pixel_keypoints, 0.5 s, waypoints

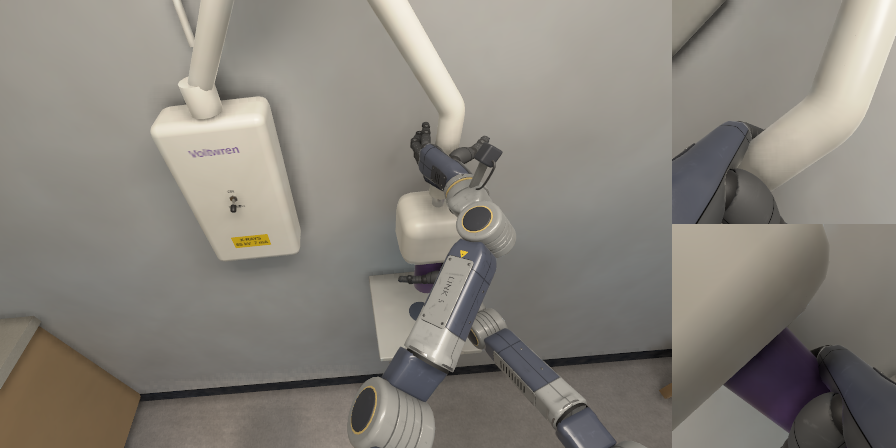R 197 100 888, -82 -17 54, 51 -64 57, 96, tips 15 -12 123, 21 105 124, 4 106 125, -13 107 122, -28 105 102. L 226 -170 658, 51 -65 57, 86 31 -41, 96, tips 16 8 123, 21 -106 124, 4 -106 125, -13 -107 122, -28 -104 102. Camera 1890, -10 -69 -71

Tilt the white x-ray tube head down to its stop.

R628574489572582492589534491t500500500i500496501r500500500l500501499 L593423499645379498585361499t500500500i500500500l500500500
